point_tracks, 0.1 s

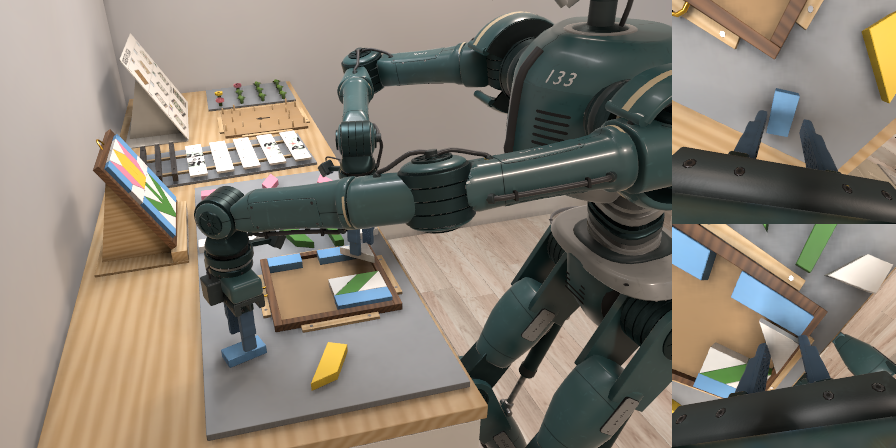R 49 36 1171, 7 88 47, 54 -42 73, 36. L -145 169 955, 6 89 46, 52 37 -77, 42. Base. Camera 645, -6 -88 -47
0: (357.7, 184.3, 1.115)
1: (353.1, 248.9, 1.150)
2: (368.2, 235.6, 1.191)
10: (230.4, 266.3, 0.899)
11: (249.4, 343.2, 0.931)
12: (233.2, 322.8, 0.979)
base: (0.000, 0.000, 0.000)

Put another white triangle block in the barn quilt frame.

0: (358.0, 187.6, 1.118)
1: (358.3, 247.6, 1.167)
2: (363.6, 242.8, 1.181)
10: (230.6, 266.2, 0.899)
11: (249.6, 343.1, 0.931)
12: (233.4, 322.7, 0.979)
